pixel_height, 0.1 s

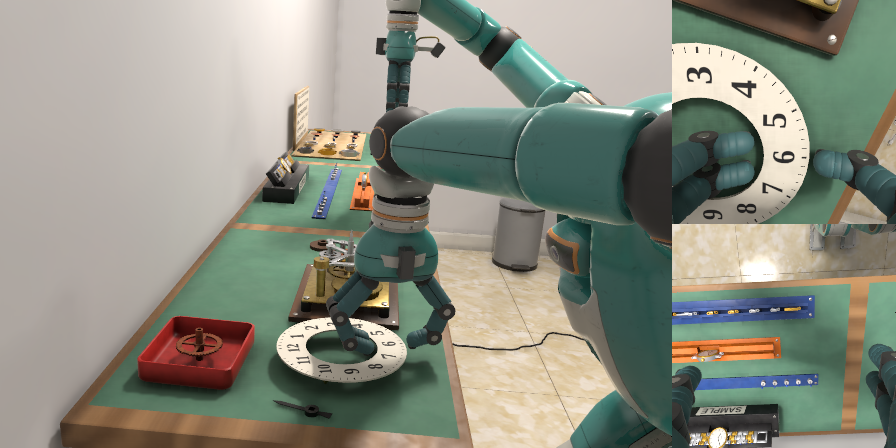R 124 143 1235, 0 100 0, -8 0 -100, 126, tips 0 -75 146, 12 74 147, -12 74 147. L 76 340 634, 0 100 1, 98 0 17, 40, tips 0 29 129, 12 -28 131, -12 -28 130. Base. Camera 355, 1 30 96, 100 -5 0

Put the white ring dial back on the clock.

L388347016500500500490t500495500i500505500m500505500 B500500500
